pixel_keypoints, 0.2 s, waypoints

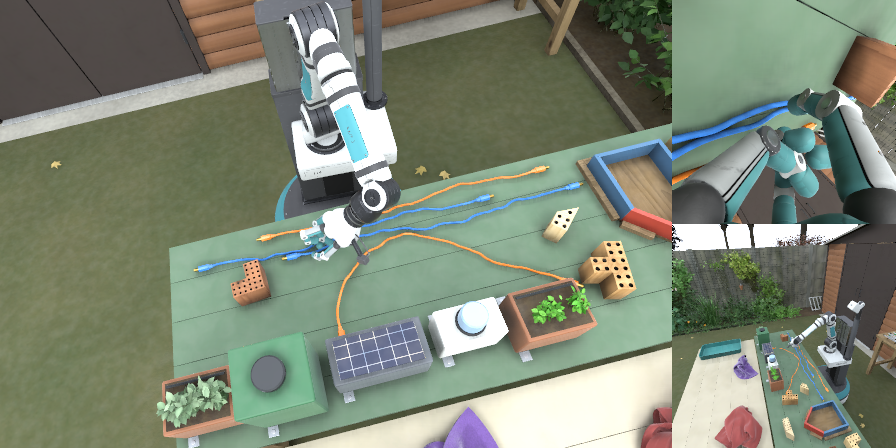R -49 61 1104, -60 51 62, -75 -62 -22, 34, tips 0 30 96, 18 -5 147, 16 22 108, -11 15 147, 16 4 113. Base. Camera 1028, -10 -47 -88

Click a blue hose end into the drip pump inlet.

R513501513491543511478527513t500498505i500500500m500501500r500500500l503502494
